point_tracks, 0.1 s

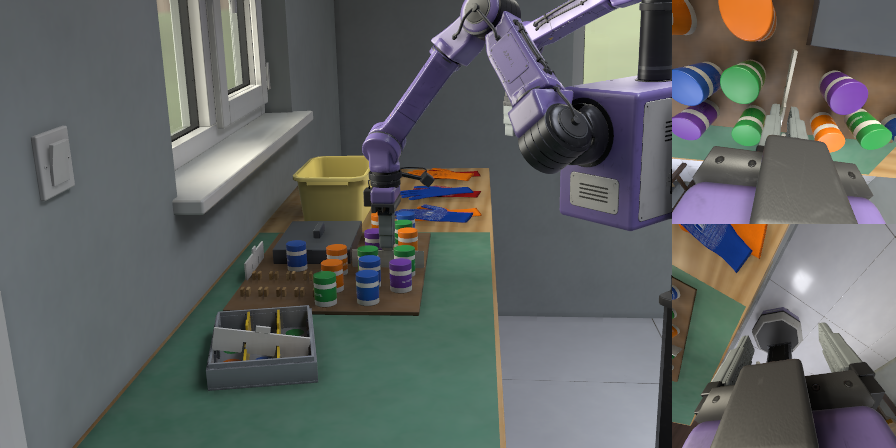R 466 -236 2047, 5 96 28, 83 -20 53, 94. L 110 35 1789, 5 96 27, 21 -28 94, 13. Base. Camera 604, -5 -96 -28
0: (525.4, 77.7, 2.014)
1: (508.1, 130.1, 2.017)
2: (540.8, 123.9, 2.077)
10: (384.6, 185.1, 1.757)
11: (387.6, 237.2, 1.805)
12: (385.1, 241.8, 1.774)
base: (0.000, 0.000, 0.000)

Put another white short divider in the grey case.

10: (385.3, 192.5, 1.761)
11: (388.1, 244.3, 1.809)
12: (385.7, 249.0, 1.778)
